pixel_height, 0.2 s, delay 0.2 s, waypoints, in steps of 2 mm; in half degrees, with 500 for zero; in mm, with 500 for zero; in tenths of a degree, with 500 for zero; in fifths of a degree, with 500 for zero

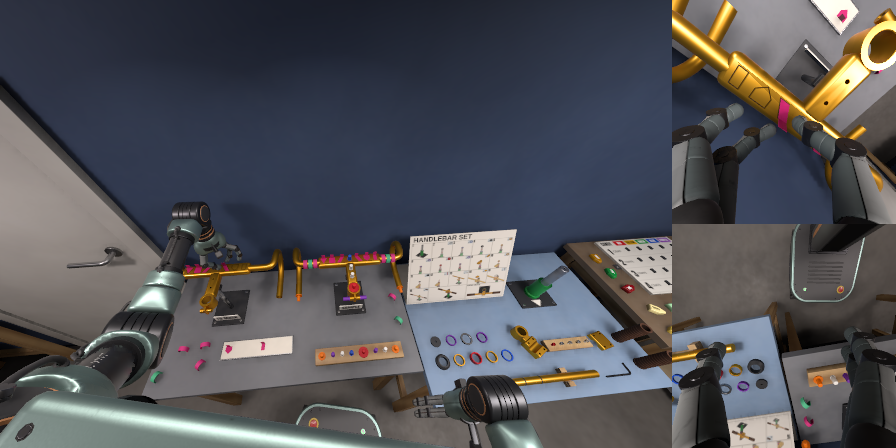R 285 749 42, -2 100 -1, -100 -2 5, 126, tips 0 -75 146, 12 74 147, -12 74 147. L -396 670 432, 1 100 -4, -75 -2 -66, 35, tips 0 18 146, 12 -52 147, -12 -16 147. Base. Head 6 47. Camera 1693, 0 73 68, 100 0 0

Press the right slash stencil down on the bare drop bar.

R446409472500501500500i500500500m500500500 L227262511500500500501t500500500i500500500m500500500 B499500500
